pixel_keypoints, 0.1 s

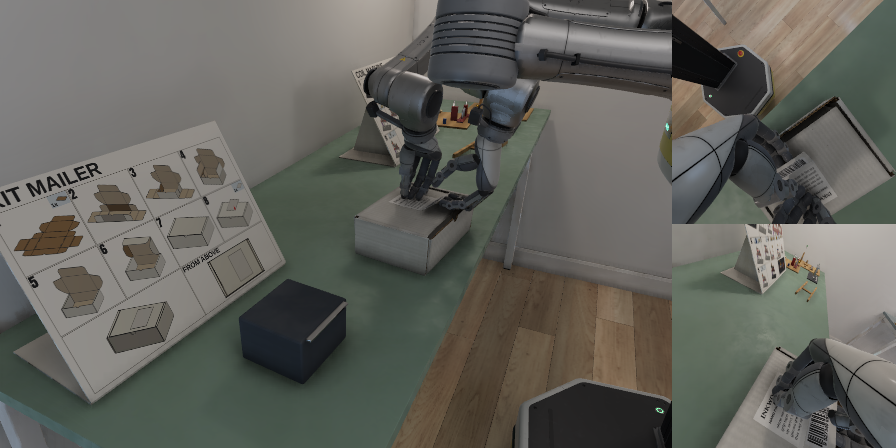R 151 -69 1049, -20 90 38, 56 -22 80, 0, tips 18 45 134, 24 54 135, 6 52 134, -11 54 131. L 215 -65 993, -67 32 67, -49 -87 -7, 24, tips 15 -30 134, 25 -71 135, 7 -71 135, -11 -71 131. Base. Camera 1282, 0 -89 -45

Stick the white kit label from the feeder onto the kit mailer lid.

R583376504567458503571455503t501513496i498493497m500499499r500501500 L656415500600438500609463500t500501500i500500500m500501501r500501500 B500500500
